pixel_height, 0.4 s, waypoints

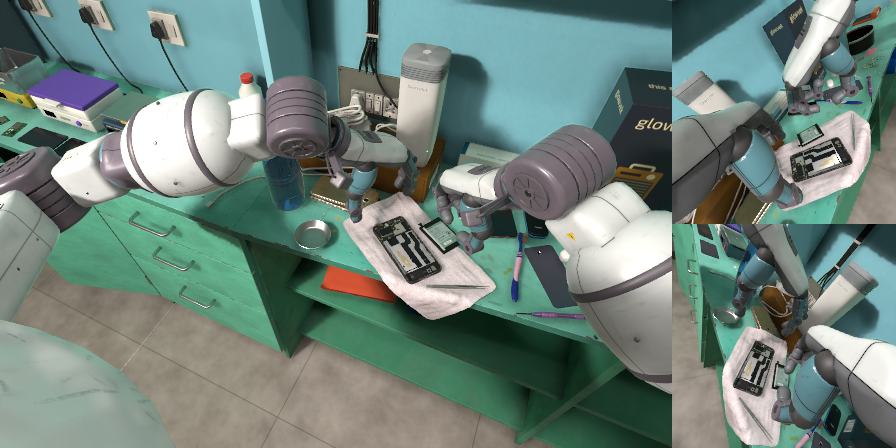R 177 542 430, 1 100 -2, -31 2 95, 13, tips 24 33 132, 26 79 134, 8 54 92. L 56 529 497, 6 100 3, -84 7 -54, 88, tips 22 -4 153, 30 -112 155, 6 -113 154. Camera 671, -4 77 64, 100 5 0

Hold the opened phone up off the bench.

R433255053500486501502t500500501i499504501m500500501 L402224066501515498501t500500500i500500500
